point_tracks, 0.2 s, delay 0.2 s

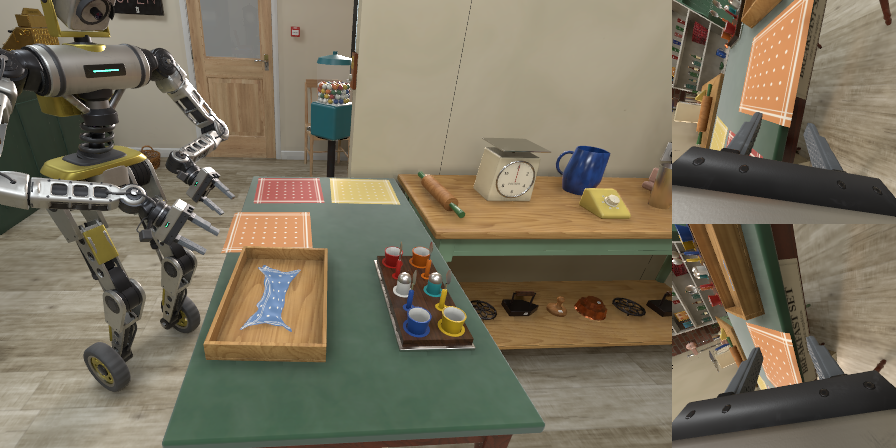R -343 45 979, 79 52 34, -61 72 33, 62. L -362 -66 1193, 76 65 -2, -61 72 33, 59. Base. Camera 543, 4 -89 -46
0: (164.6, 216.5, 0.939)
1: (214.6, 229.0, 0.966)
2: (199.5, 250.5, 0.993)
10: (196.6, 178.9, 1.196)
11: (218.1, 211.6, 1.206)
12: (230.4, 193.7, 1.180)
base: (0.000, 0.000, 0.000)

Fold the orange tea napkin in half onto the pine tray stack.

0: (180.3, 226.2, 0.956)
1: (228.9, 238.2, 0.983)
2: (213.7, 259.1, 1.010)
10: (208.3, 186.9, 1.212)
11: (229.3, 219.1, 1.223)
12: (241.7, 201.6, 1.196)
